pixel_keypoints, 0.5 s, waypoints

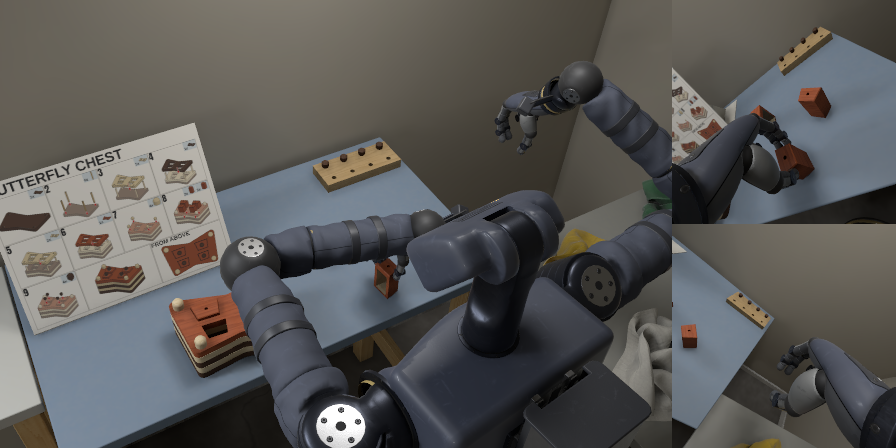R 353 -164 1436, -1 71 71, -50 -62 61, 32, tips 15 23 124, 23 70 126, 6 71 125, -10 40 66, -22 39 60. L 105 83 1443, -1 71 70, 57 58 -58, 35, tips 15 -20 125, 23 -69 126, 6 -71 126, -10 -40 61, -21 -40 55. Base. Camera 1147, 1 -71 -71

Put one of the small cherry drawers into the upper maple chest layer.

Ri500501500r500500500l500500499 L555478482555554486545534481t501486498i499506499m500508498r500499496l500499497 B500500500
